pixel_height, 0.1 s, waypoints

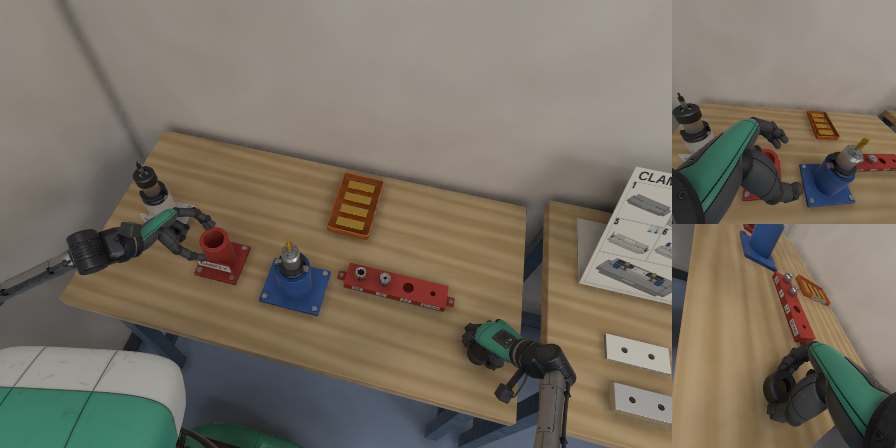R 336 1027 295, 1 100 2, -58 -2 81, 47, tips 15 13 125, 24 76 126, 7 75 126, -10 40 66, -21 39 60. L -267 822 467, 71 70 -4, -5 0 -100, 62, tips 15 -9 124, 24 -85 125, 6 -85 125, -10 -40 66, -21 -40 60. Base. Camera 1046, 1 85 53, 100 -1 0

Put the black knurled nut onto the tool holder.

R478351019500500500498t500499500i500494500m500500500r500500499l501500500 L202239224500500500501t500500500i500500500m500500500r500500500l500500499 B499500499
